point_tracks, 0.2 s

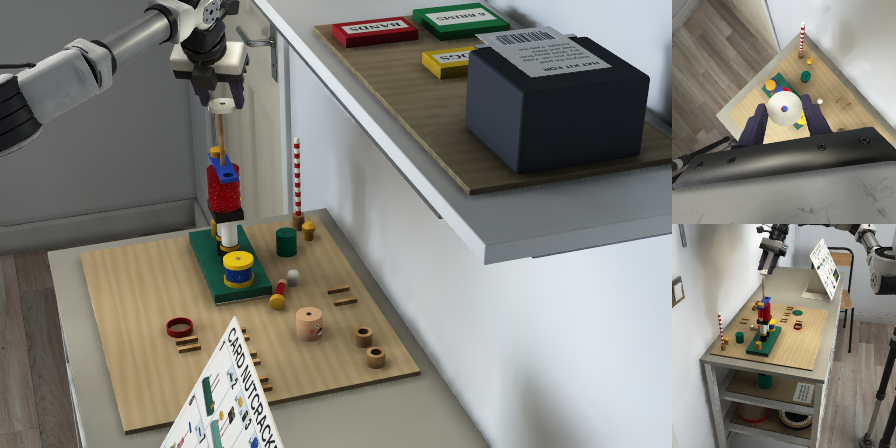R -185 -204 1822, 11 52 84, 98 10 -19, 47. Base. Camera 1044, -1 -88 -48
0: (205.7, 49.6, 1.721)
1: (201.2, 96.2, 1.829)
2: (240.9, 99.4, 1.816)
base: (0.000, 0.000, 0.000)

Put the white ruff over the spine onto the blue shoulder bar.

0: (203.2, 46.6, 1.740)
1: (199.7, 92.9, 1.848)
2: (237.4, 95.9, 1.836)
